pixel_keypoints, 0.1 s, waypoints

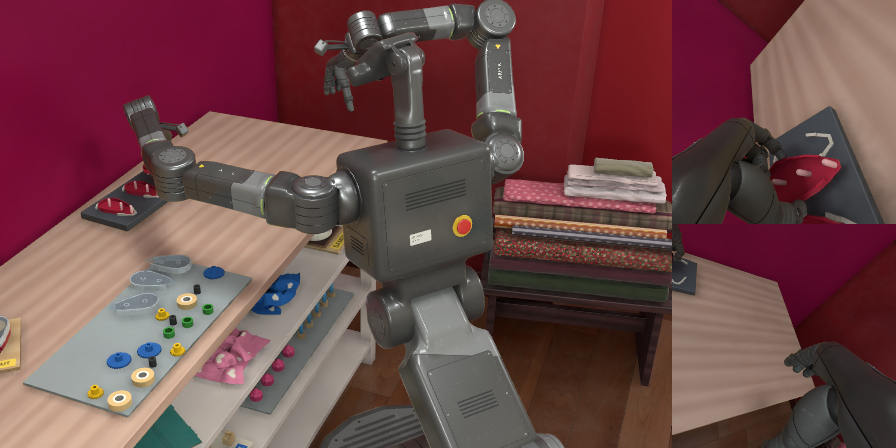R 8 -307 2178, 2 86 51, -44 -45 78, 96, tips 15 -12 123, 21 106 124, 4 106 125, -13 107 122, -28 104 102. L -466 -155 2345, -18 82 54, -23 50 -84, 33, tips 15 -14 124, 15 -79 125, 6 -44 66, -10 -42 59, -22 -41 53. Base. Camera 1941, -1 -86 -51

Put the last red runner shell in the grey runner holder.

R502241500513323500492299500 L330346517324410519329401514t500495500i500505500m500500500r500500500l501501501 B500500499
